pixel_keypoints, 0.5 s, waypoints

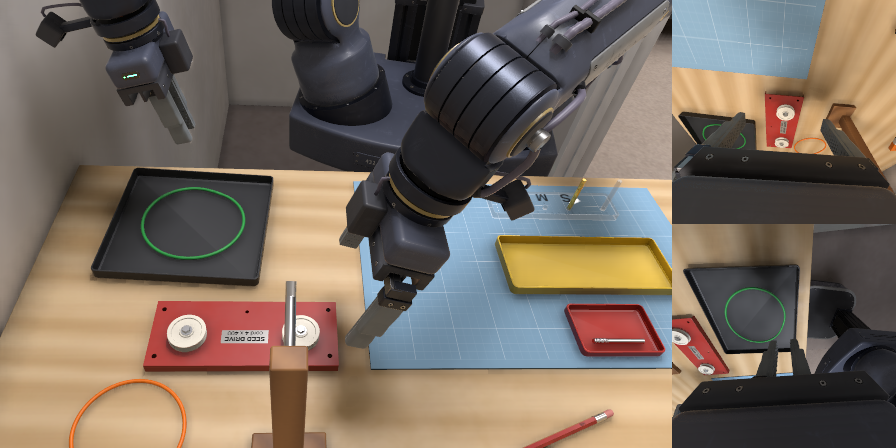R -190 -120 647, 20 67 72, -4 -73 69, 18. L 20 57 511, -39 65 66, 4 72 -69, 110. Camera 509, 7 -69 -72

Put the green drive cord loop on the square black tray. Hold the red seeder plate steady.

done
